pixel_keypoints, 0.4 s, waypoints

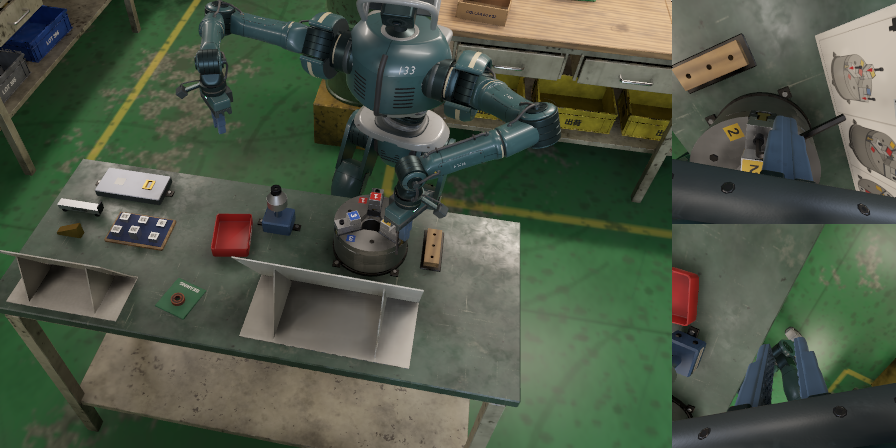R -325 -274 1725, -1 67 75, -50 -65 57, 22. L 168 26 1520, 1 67 74, -71 53 -46, 0. Base. Camera 1326, 1 -66 -75

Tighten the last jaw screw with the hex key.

R378300500 L548440523543496520549487523 B500500500
